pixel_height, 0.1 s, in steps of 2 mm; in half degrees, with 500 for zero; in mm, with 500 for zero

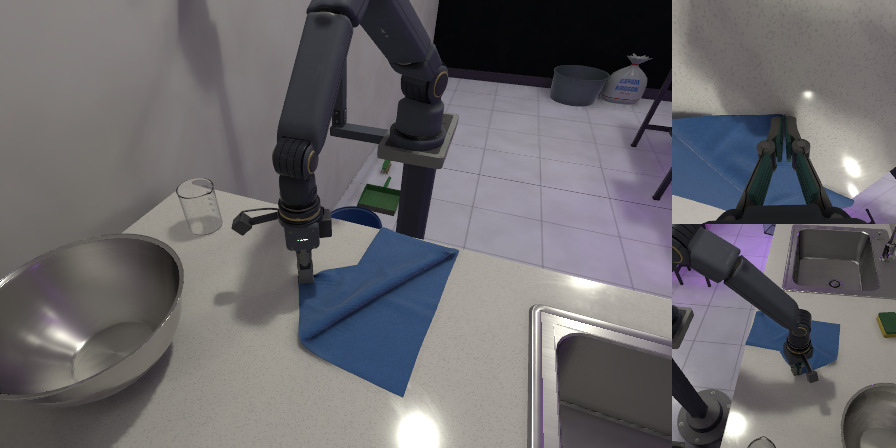R -60 487 461, 0 100 0, -13 0 99, 2. Camera 1413, -1 63 77, 100 1 0

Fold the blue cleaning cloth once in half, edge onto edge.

R305273463500500500498
